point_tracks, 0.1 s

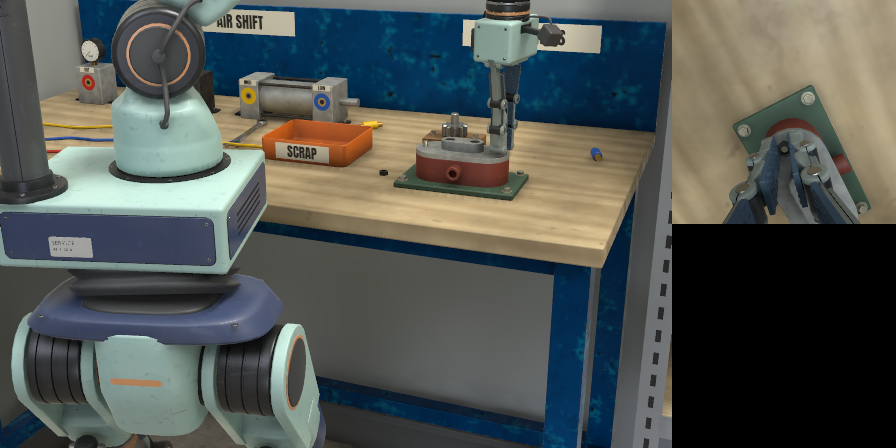R 253 -131 1443, 2 93 36, -58 30 -75, 12. Camera 487, -2 -93 -36
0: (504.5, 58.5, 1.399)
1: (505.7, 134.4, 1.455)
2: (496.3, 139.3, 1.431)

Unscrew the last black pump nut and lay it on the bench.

0: (503.7, 57.6, 1.401)
1: (499.7, 133.8, 1.454)
2: (500.0, 137.5, 1.436)
